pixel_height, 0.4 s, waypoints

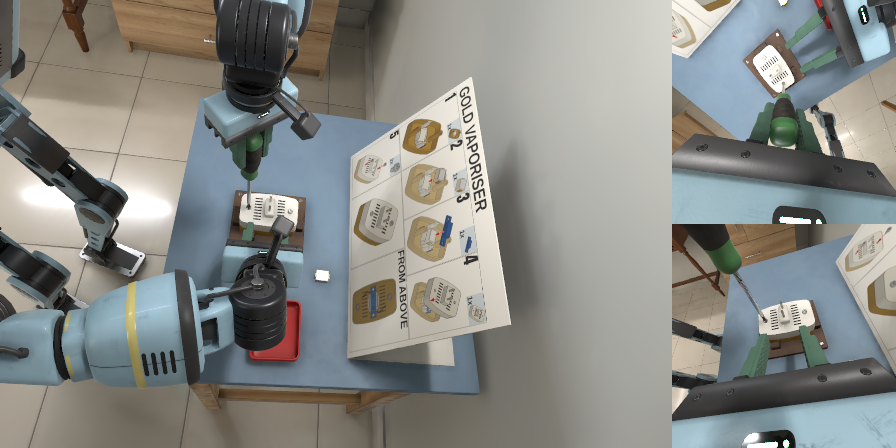R 5 664 332, 1 57 82, 100 1 -2, 42. L -28 539 396, 0 100 0, -77 0 -64, 29. Camera 758, 16 87 47, 98 -18 0

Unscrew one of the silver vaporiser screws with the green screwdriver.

R265231094 L251154213501404501471
